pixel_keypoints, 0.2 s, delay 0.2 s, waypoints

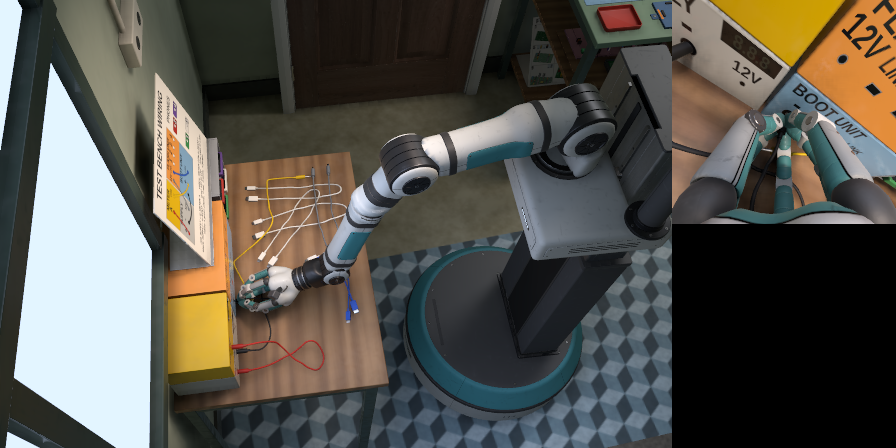R -232 190 1668, -91 34 25, -6 -68 73, 6, tips 0 -9 146, 9 -2 146, 5 9 146, -8 12 145, -12 -5 146. Base. Camera 2360, 0 -50 -87

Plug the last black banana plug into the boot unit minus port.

R447589500405615501405606498t500511493i483505489m489484488r509486490l516506490 B500500500
